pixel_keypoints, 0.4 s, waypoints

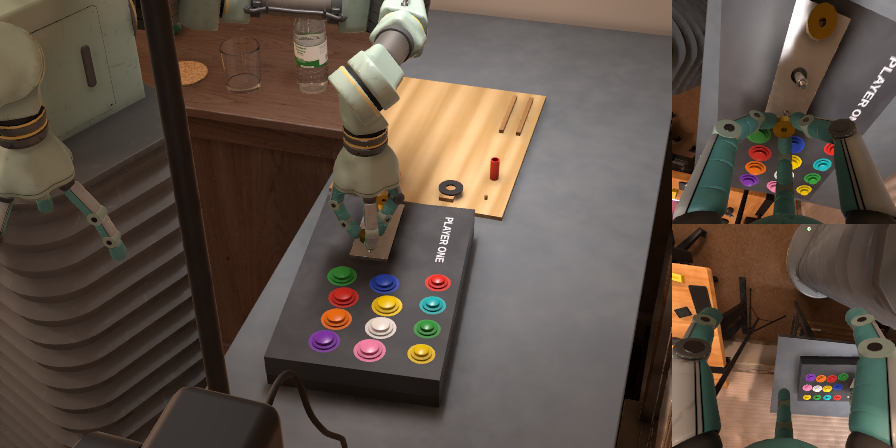R -331 21 1213, 4 79 62, 67 -48 57, 142, tips 0 -82 147, 71 41 147, -71 41 147. L 46 12 1486, 4 79 62, 82 -37 42, 19, tips 0 17 146, 14 -9 145, -17 -8 146. Base. Camera 1022, -5 -79 -61

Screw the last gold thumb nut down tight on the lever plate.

R194399500 L529410501538508499524518503t500490496i488506493m514507493 B500501500
